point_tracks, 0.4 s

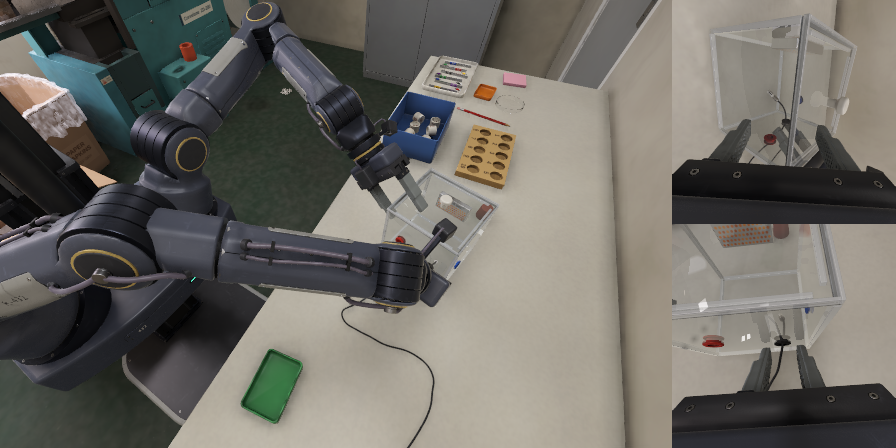R 166 97 600, 41 15 90, 73 54 -42, 30. L 136 -31 612, 58 80 17, 45 -13 -88, 78. Camera 596, -1 -61 -79
0: (409.2, 273.2, 0.492)
1: (410.5, 265.4, 0.610)
2: (432.6, 281.2, 0.589)
10: (370.1, 156.3, 0.591)
11: (421.4, 202.6, 0.569)
12: (389.0, 211.5, 0.656)

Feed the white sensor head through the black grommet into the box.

0: (391.2, 287.6, 0.486)
1: (401.9, 268.7, 0.602)
2: (426.9, 288.8, 0.576)
10: (370.7, 158.0, 0.594)
11: (420.7, 204.8, 0.574)
12: (389.3, 212.6, 0.658)
